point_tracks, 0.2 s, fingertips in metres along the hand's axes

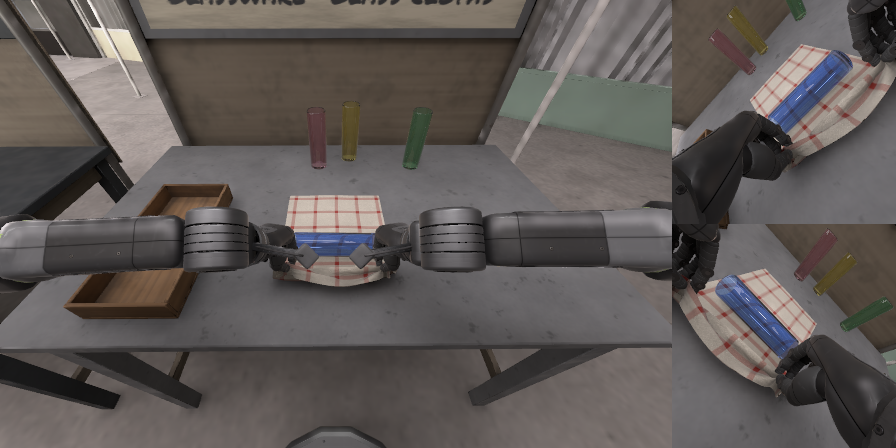R 99 87 497, 0 71 71, -21 -69 69, 0, tips 17 48 120, 22 58 125, 4 54 123, -13 52 121, -27 54 109. L -104 89 498, 0 71 70, -20 69 -70, 0, tips 18 -48 121, 25 -59 126, 4 -54 124, -12 -51 122, -27 -53 109. Base. Head 0 36. Camera 472, 0 -71 -71
0: (393.9, 224.3, 0.412)
1: (385.8, 270.0, 0.490)
2: (382.4, 261.9, 0.504)
3 thumb: (0.017, 0.048, 0.120)
4 index: (0.022, 0.058, 0.125)
5 middle: (0.004, 0.054, 0.123)
6 ring: (-0.013, 0.052, 0.121)
7 little: (-0.027, 0.054, 0.109)
10: (273.3, 225.0, 0.413)
11: (281.8, 270.7, 0.491)
12: (285.2, 262.7, 0.505)
13 thumb: (0.018, -0.048, 0.121)
14 index: (0.025, -0.059, 0.126)
15 middle: (0.004, -0.054, 0.124)
16 ring: (-0.012, -0.051, 0.122)
17 little: (-0.027, -0.053, 0.109)
base: (0.000, 0.000, 0.000)
head: (0.000, 0.628)

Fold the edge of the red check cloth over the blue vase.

0: (393.3, 211.4, 0.416)
1: (385.4, 259.3, 0.493)
2: (382.0, 251.6, 0.507)
3 thumb: (0.019, 0.068, 0.109)
4 index: (0.020, 0.040, 0.118)
5 middle: (0.004, 0.049, 0.121)
10: (273.8, 212.0, 0.416)
11: (282.2, 259.6, 0.493)
12: (285.6, 251.9, 0.507)
13 thumb: (0.020, -0.070, 0.109)
14 index: (0.020, -0.038, 0.118)
15 middle: (0.005, -0.048, 0.121)
16 ring: (-0.012, -0.050, 0.122)
17 little: (-0.027, -0.052, 0.109)
